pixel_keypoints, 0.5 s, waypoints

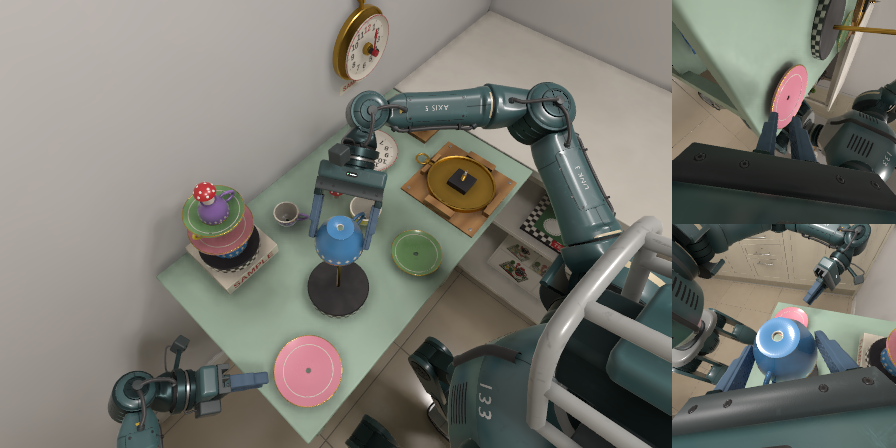R 7 20 647, -21 97 16, -97 -22 10, 83. L -144 290 703, 82 11 56, 53 -53 -67, 18. Base. Camera 1608, 1 -51 -86

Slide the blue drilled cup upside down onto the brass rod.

R516446580528550576479533577 L356744500 B500500500
